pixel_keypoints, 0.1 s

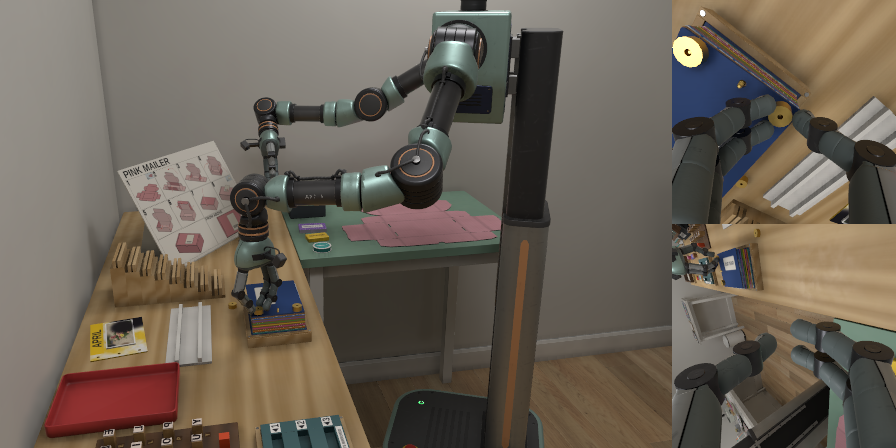R -179 -135 1760, 13 85 -52, -9 53 84, 10, tips 0 -14 146, 12 13 146, -12 13 146. L -161 164 1284, 0 94 34, -69 25 -68, 13, tips 0 15 145, 12 -14 146, -12 -16 147. Base. Camera 668, -1 -94 -33

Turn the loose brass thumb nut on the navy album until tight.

R433377500436423502436431498t500500500i500500500m500500500 L418536500418623494425611505t500502500i500498500m500499500 B500500500
